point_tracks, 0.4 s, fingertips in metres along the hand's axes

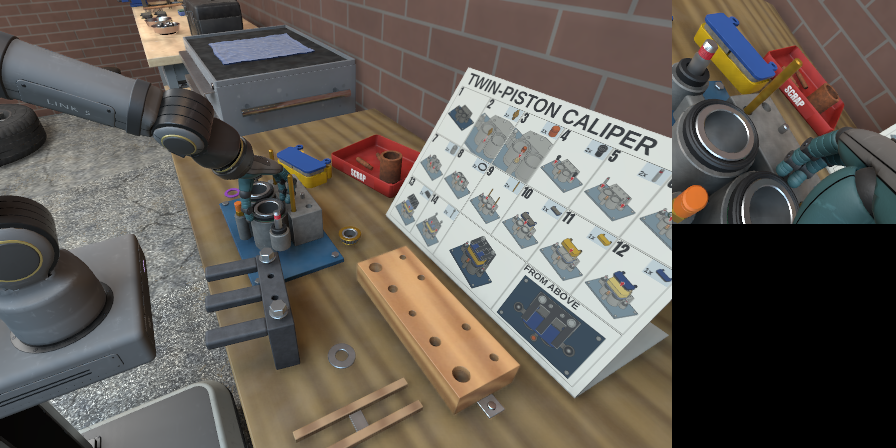R -116 -32 646, 3 79 62, 70 -46 55, 63, tips 12 1 105, 20 77 105, 5 77 105. Base. Camera 457, -3 -79 -62
0: (256.0, 140.1, 0.572)
1: (247.1, 215.4, 0.623)
2: (285.9, 194.5, 0.669)
3 thumb: (0.012, 0.001, 0.105)
4 index: (0.020, 0.077, 0.105)
5 middle: (0.005, 0.077, 0.105)
base: (0.000, 0.000, 0.000)

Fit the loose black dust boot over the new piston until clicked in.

0: (254.1, 132.5, 0.564)
1: (244.9, 209.5, 0.615)
2: (284.5, 188.8, 0.661)
3 thumb: (0.012, 0.002, 0.105)
4 index: (0.019, 0.077, 0.105)
5 middle: (0.005, 0.078, 0.106)
